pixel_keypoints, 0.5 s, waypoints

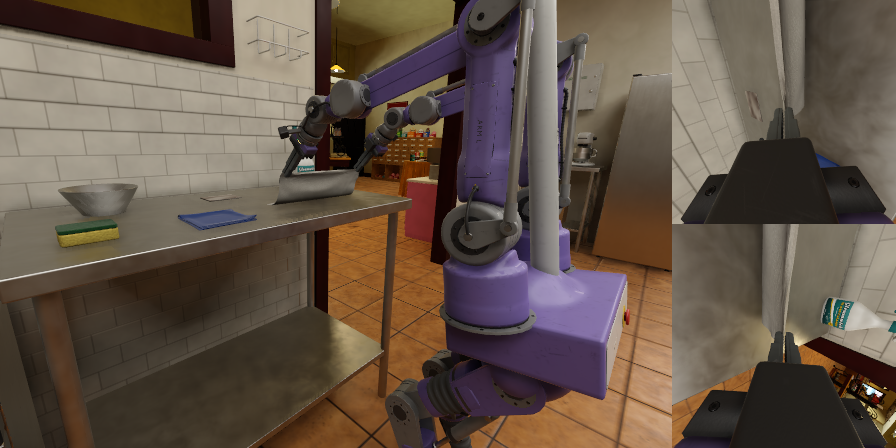R 83 -214 1195, -50 57 66, -49 -81 32, 2. L -151 -160 973, -49 56 66, 49 81 -32, 2. Camera 1102, 2 -97 -25

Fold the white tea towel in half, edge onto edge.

R560422460538453469534440468 L490432450468468462465454460
